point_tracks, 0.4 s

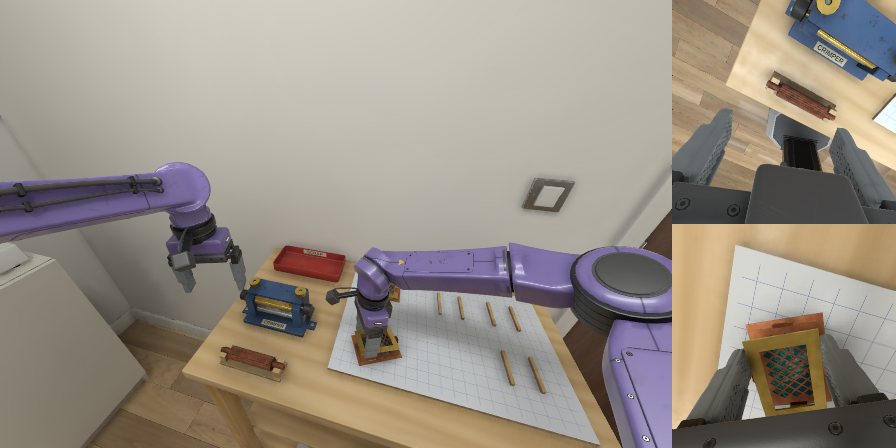R 74 280 601, -4 89 46, -18 -46 87, 65. L -249 121 507, 0 84 54, 100 -3 5, 94. Base. Camera 1471, 0 -84 -54
0: (370.5, 300.9, 0.546)
1: (370.6, 353.4, 0.564)
2: (360.4, 323.2, 0.638)
10: (197.1, 234.3, 0.443)
11: (242.7, 280.5, 0.511)
12: (186.2, 283.1, 0.504)
base: (0.000, 0.000, 0.000)

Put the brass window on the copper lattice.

0: (369.6, 305.9, 0.554)
1: (369.5, 357.0, 0.573)
2: (359.9, 327.7, 0.644)
10: (197.1, 234.3, 0.443)
11: (242.7, 280.6, 0.510)
12: (186.2, 283.1, 0.504)
